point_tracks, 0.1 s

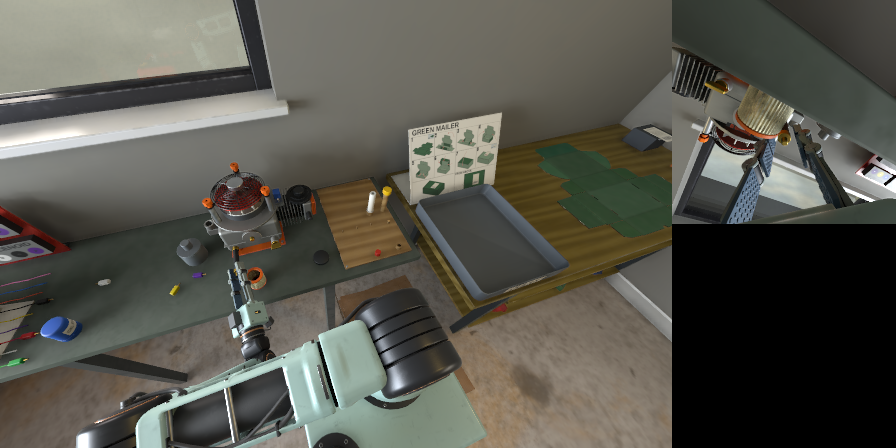R -309 151 752, -41 -79 45, -67 60 44, 33. Base. Camera 1537, 0 -61 -79
0: (245.2, 307.7, 0.698)
1: (240.1, 266.8, 0.740)
2: (231.8, 275.5, 0.764)
base: (0.000, 0.000, 0.000)

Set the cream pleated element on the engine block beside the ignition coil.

0: (245.3, 310.2, 0.693)
1: (240.3, 268.9, 0.736)
2: (231.9, 277.5, 0.759)
